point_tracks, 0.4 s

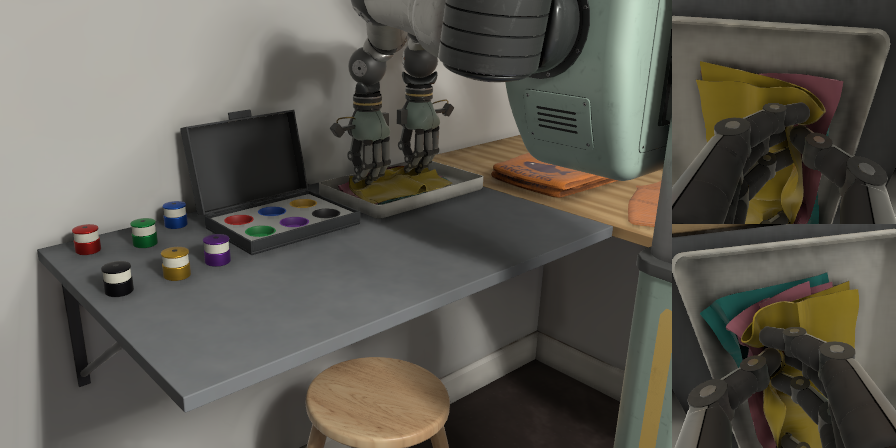R 181 -132 1575, 1 94 35, 60 28 -75, 0, tips 0 -11 145, 23 -9 141, 0 6 148, -23 -6 144. L 67 -100 1496, 2 94 35, -59 -28 76, 0, tips 0 14 143, 23 10 141, 0 -3 148, -23 5 144. Base. Camera 479, -1 -94 -35
0: (417.4, 110.9, 1.533)
1: (412.6, 163.1, 1.582)
2: (418.7, 165.0, 1.567)
3: (0.000, -0.011, 0.145)
4: (0.023, -0.009, 0.141)
5: (0.000, 0.006, 0.148)
6: (-0.023, -0.006, 0.144)
10: (366.4, 120.5, 1.454)
11: (363.5, 175.1, 1.504)
12: (369.4, 177.2, 1.489)
13: (0.000, 0.014, 0.143)
14: (0.023, 0.010, 0.141)
15: (0.000, -0.003, 0.148)
16: (-0.023, 0.005, 0.144)
base: (0.000, 0.000, 0.000)

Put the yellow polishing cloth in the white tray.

0: (416.9, 111.9, 1.536)
1: (411.9, 163.9, 1.586)
2: (418.0, 165.8, 1.571)
3: (0.000, 0.011, 0.132)
4: (0.023, -0.011, 0.140)
5: (0.000, -0.012, 0.140)
6: (-0.023, -0.012, 0.140)
10: (366.0, 121.3, 1.457)
11: (362.8, 175.7, 1.507)
12: (368.9, 177.9, 1.492)
13: (0.000, -0.005, 0.133)
14: (0.023, 0.011, 0.140)
15: (0.000, 0.012, 0.140)
16: (-0.023, 0.012, 0.141)
